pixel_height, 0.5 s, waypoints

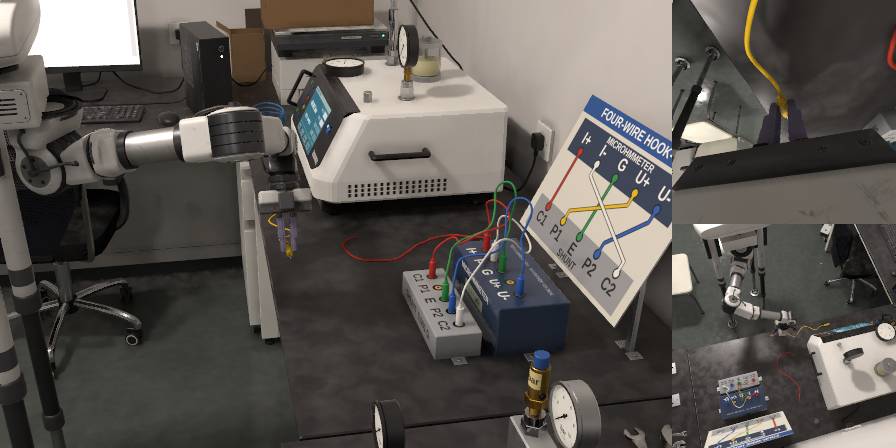R -107 759 1506, 7 89 -45, 99 0 16, 11. Camera 804, 0 42 91, 100 1 0

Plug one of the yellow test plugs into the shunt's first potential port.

R305282065502506493489
